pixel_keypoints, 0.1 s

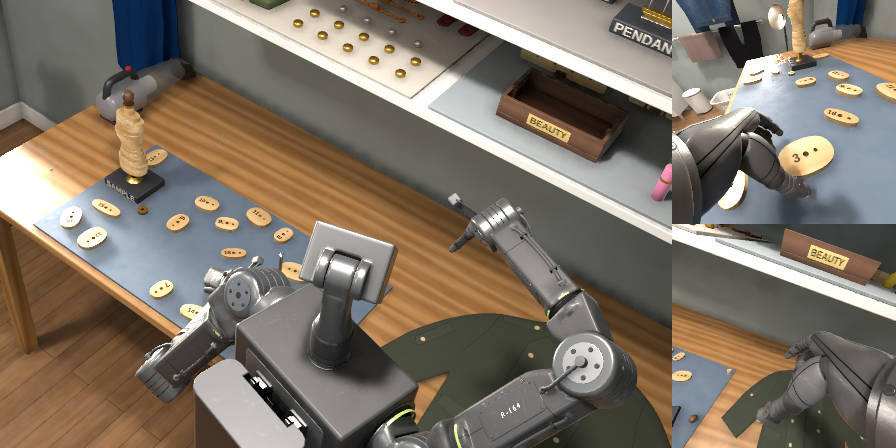R 248 23 1517, -41 44 80, 65 -48 59, 51, tips 13 -4 104, 13 83 105, 5 37 62, -9 33 55, -18 32 50. L -275 150 2017, 12 32 94, 90 37 -24, 50, tips 13 3 105, 12 -82 105, 5 -37 62, -8 -34 55, -18 -33 50. Base. Camera 1596, 11 -71 -70

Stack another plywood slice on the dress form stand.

R666474500618532499641502501t500500500i500499500m500500500r500500500l500500500 L379566516402592516381578515t500500500m500500500r500500499l500500500 B500500500
